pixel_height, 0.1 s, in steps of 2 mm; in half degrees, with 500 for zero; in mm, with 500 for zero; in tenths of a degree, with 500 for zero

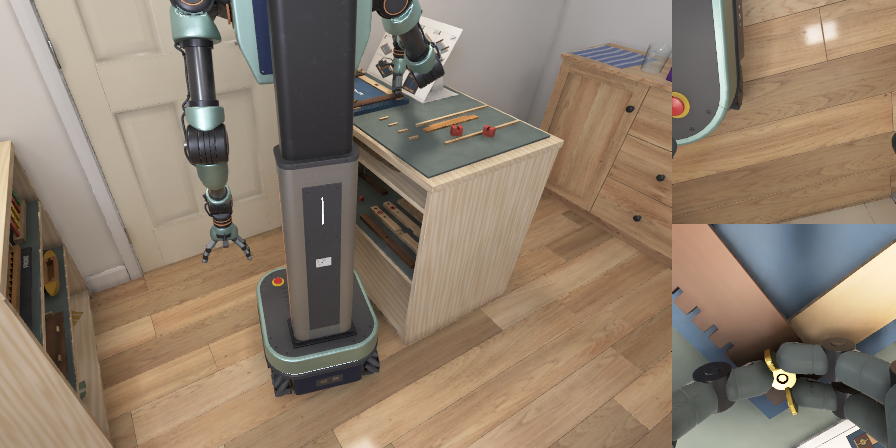R 249 637 1647, -1 100 0, 10 0 100, 5, tips 0 -14 129, 12 5 129, -12 11 131. L -374 991 1055, -6 100 -2, -97 -6 -23, 126, tips 0 75 145, 12 -74 147, -12 -74 147. Base. Camera 1480, 0 62 78, 100 0 0

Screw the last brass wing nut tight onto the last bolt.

R396093421500555500497t500502499i500500501m500497499 B500500500
